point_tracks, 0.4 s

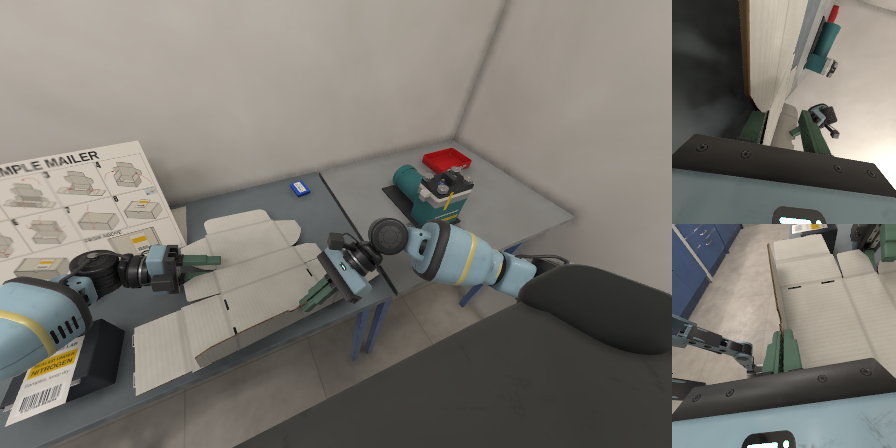R -56 159 469, -75 66 7, -53 -65 55, 3. L -285 105 553, 91 4 41, 28 -78 -56, 44. Base. Camera 1334, 0 -69 -73
0: (351.8, 263.6, 0.461)
1: (309.5, 307.3, 0.463)
2: (304.2, 297.8, 0.475)
10: (151.8, 269.8, 0.504)
11: (214.2, 258.1, 0.535)
12: (214.4, 276.2, 0.571)
base: (0.000, 0.000, 0.000)

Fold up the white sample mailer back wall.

0: (351.5, 263.4, 0.463)
1: (309.2, 306.8, 0.464)
2: (304.6, 298.6, 0.475)
10: (151.9, 269.8, 0.504)
11: (214.3, 261.8, 0.542)
12: (214.4, 272.9, 0.564)
